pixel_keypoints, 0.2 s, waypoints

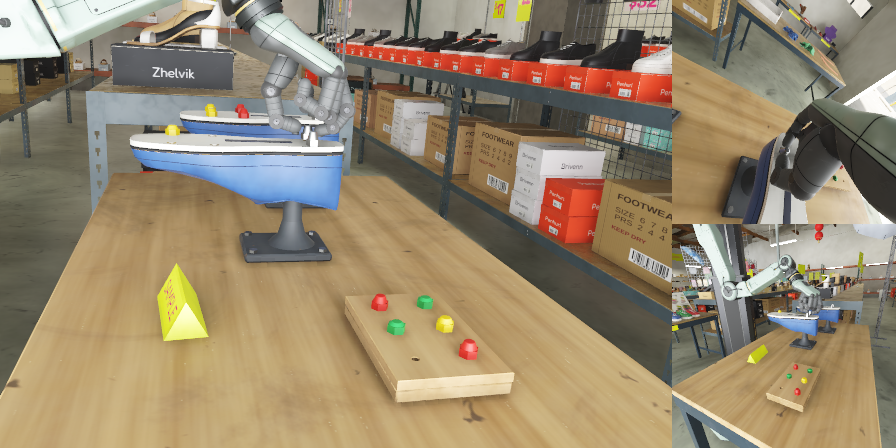R -40 -121 860, -7 96 28, 100 8 -2, 7, tips 23 37 128, 24 73 131, 8 54 77, -13 52 68. Base. Camera 297, 6 -96 -29

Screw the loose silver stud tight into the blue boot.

R477237498462369493483370506t499500501i499503500m500499509r500498508 B500500500
